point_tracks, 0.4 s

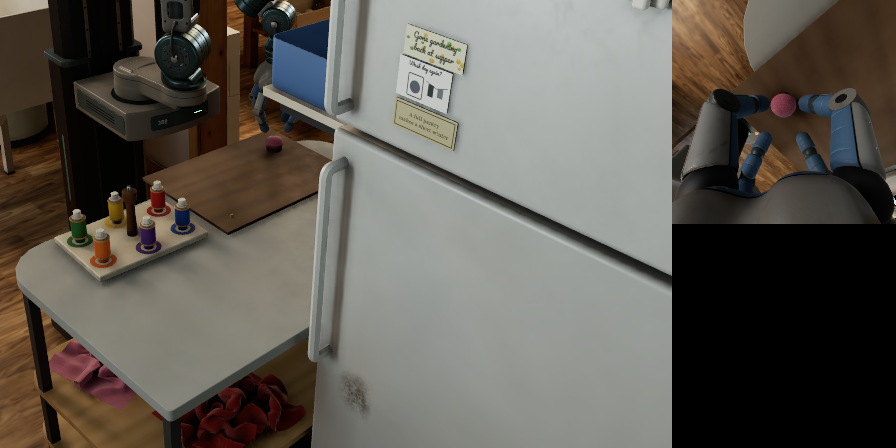R -152 -258 2055, -8 84 53, -57 40 -72, 59, tips 0 -39 158, 39 0 157, 0 39 157, -39 0 157. Camera 988, 7 -84 -54
0: (275.8, 74.7, 1.991)
1: (283.7, 114.9, 2.084)
2: (264.0, 124.8, 2.027)
3: (0.000, -0.039, 0.158)
4: (0.039, 0.000, 0.157)
5: (0.000, 0.039, 0.157)
6: (-0.039, 0.000, 0.157)

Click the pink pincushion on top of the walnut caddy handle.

0: (275.4, 78.8, 1.997)
1: (283.7, 118.4, 2.090)
2: (264.2, 128.8, 2.033)
3: (0.000, -0.040, 0.157)
5: (0.000, 0.039, 0.158)
